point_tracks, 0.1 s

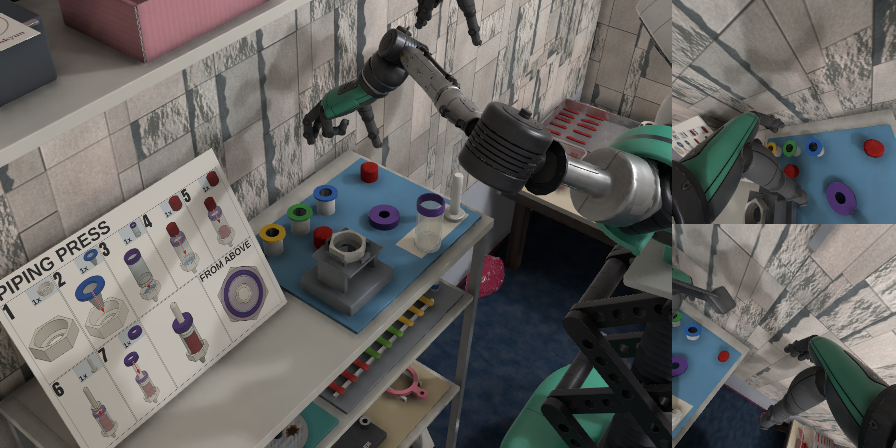R 206 -355 1518, 1 76 65, -81 -38 45, 96, tips 15 -12 123, 21 106 124, 4 106 125, -13 107 122, -28 104 102. L 15 -153 1484, 3 75 66, 98 12 -18, 96, tips 15 12 123, 23 -106 124, 6 -106 125, -10 -40 66, -21 -39 60. Camera 1051, -1 -76 -66
0: (452.9, -33.5, 1.439)
1: (475.3, 38.3, 1.492)
2: (420.2, 20.7, 1.544)
3: (0.015, -0.012, 0.123)
4: (0.021, 0.106, 0.124)
5: (0.004, 0.106, 0.125)
6: (-0.013, 0.107, 0.122)
7: (-0.028, 0.104, 0.102)
10: (341.9, 79.6, 1.405)
11: (375.4, 141.1, 1.473)
12: (312.1, 134.3, 1.494)
13: (0.015, 0.012, 0.123)
14: (0.023, -0.106, 0.124)
15: (0.006, -0.106, 0.125)
16: (-0.010, -0.040, 0.066)
17: (-0.021, -0.039, 0.060)

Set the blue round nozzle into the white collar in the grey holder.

0: (452.9, -33.3, 1.439)
1: (475.3, 38.4, 1.492)
2: (420.2, 20.9, 1.544)
10: (340.2, 82.5, 1.409)
11: (372.5, 143.7, 1.479)
12: (309.1, 136.6, 1.497)
15: (0.005, -0.106, 0.125)
